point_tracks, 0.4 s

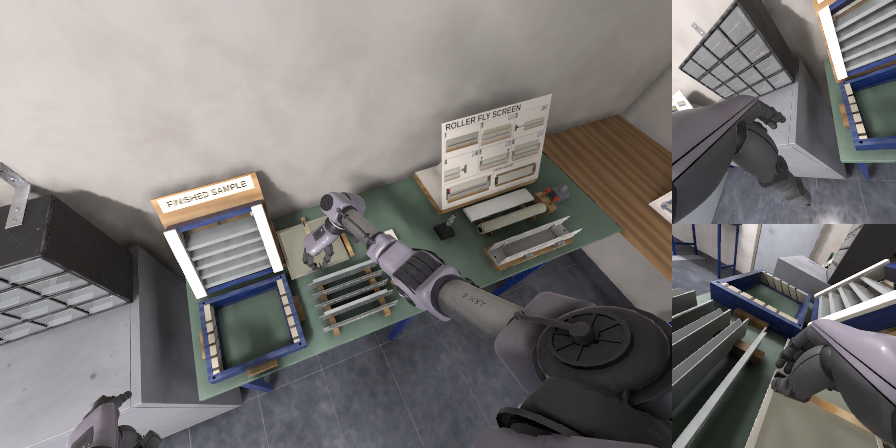R -51 128 928, 2 71 70, -93 27 -25, 14, tips 15 32 124, 22 61 125, 5 61 125, -11 40 66, -27 38 60. L -378 378 555, 0 53 85, 74 57 -35, 96, tips 15 12 123, 26 -105 124, 5 -106 125, -16 -106 122, -40 -102 103. Base. Head -48 58. Camera 887, 0 -53 -85
0: (316.6, 237.8, 0.843)
1: (324.0, 261.9, 0.932)
2: (313.8, 265.2, 0.923)
3: (0.015, 0.032, 0.124)
4: (0.022, 0.061, 0.125)
5: (0.005, 0.061, 0.125)
6: (-0.011, 0.040, 0.066)
7: (-0.027, 0.038, 0.060)
10: (89.8, 426.8, 0.453)
11: (150.8, 448.8, 0.534)
12: (119.9, 399.1, 0.575)
13: (0.015, 0.012, 0.123)
14: (0.026, -0.105, 0.124)
15: (0.005, -0.106, 0.125)
16: (-0.016, -0.106, 0.122)
17: (-0.040, -0.102, 0.103)
base: (0.000, 0.000, 0.000)
head: (-0.838, 1.013)

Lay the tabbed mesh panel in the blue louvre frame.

0: (316.6, 237.8, 0.843)
1: (322.6, 262.4, 0.931)
2: (315.2, 264.8, 0.924)
3: (0.015, 0.037, 0.124)
4: (0.022, 0.057, 0.125)
5: (0.005, 0.056, 0.125)
6: (-0.011, 0.041, 0.066)
7: (-0.027, 0.037, 0.060)
10: (89.7, 426.9, 0.453)
11: (150.7, 448.9, 0.534)
12: (119.8, 399.1, 0.575)
head: (-0.836, 1.013)
